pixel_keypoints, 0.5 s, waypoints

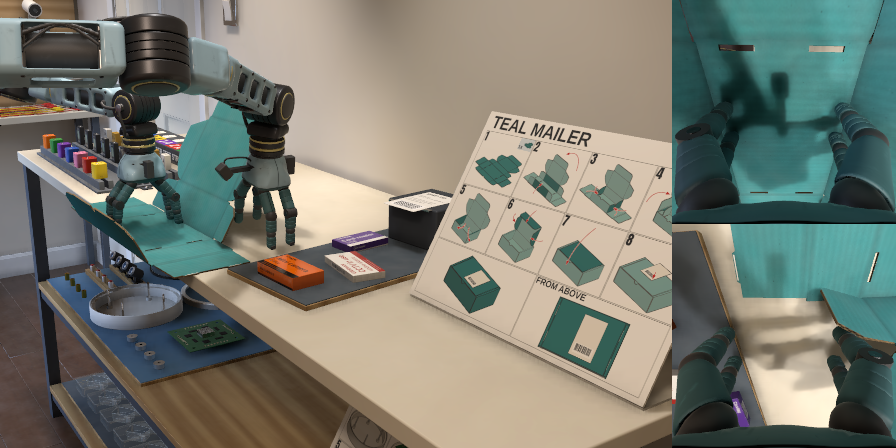R -125 4 1460, -7 92 39, -55 -37 75, 102, tips 19 -59 131, 19 59 131, -19 59 131, -19 -59 131. L -367 -7 1614, 1 96 28, 83 -16 54, 106, tips 19 61 131, 19 -61 131, -19 -61 131, -19 61 131. Base. Camera 1275, -1 -96 -28

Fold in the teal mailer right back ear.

R370411500383530504351480506t500493500i500510499m500507500r500493500 L305409501339493500279507502t500500500i500500500m500500501r500500500 B500500500
